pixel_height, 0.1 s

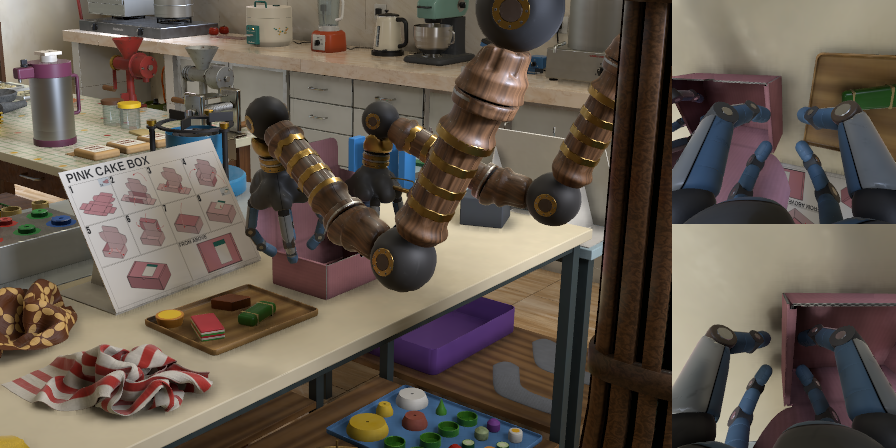R 68 686 2101, -10 99 -2, -99 -10 -10, 60, tips 0 -40 179, 40 0 179, 0 40 178, -40 0 179. L -90 619 1882, 14 96 23, 9 22 -97, 60, tips 0 39 179, 40 0 179, 0 -40 178, -40 0 179. Base. Camera 734, 0 29 96, 100 0 0

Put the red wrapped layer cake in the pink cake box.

R365241052499500501501t500500500i500500500m500500500r500500500 L288244117498500502505t500504500i504500500m500496500r496500500 B500500500
